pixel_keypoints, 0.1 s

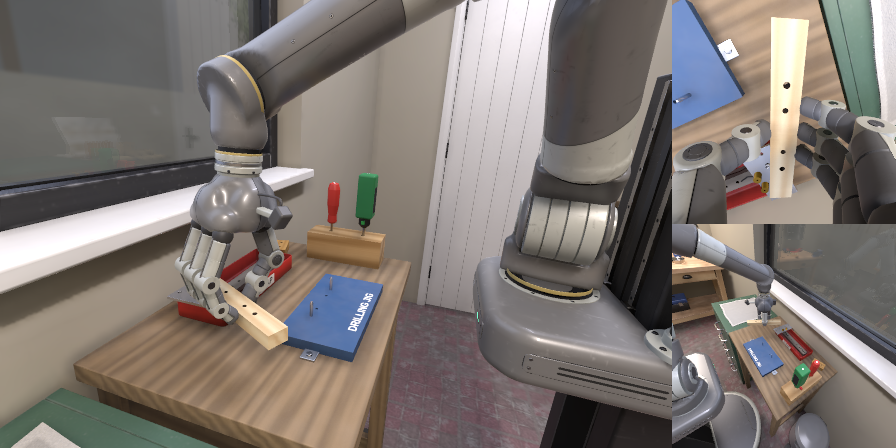R -146 102 495, -10 96 25, -70 11 -70, 24, tips 0 -25 175, 30 23 178, 0 23 178, -30 23 178. Camera 1200, 5 -95 -29

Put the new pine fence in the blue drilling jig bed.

R422479550428591534410596566t500520492i500488496m500489497r500488496
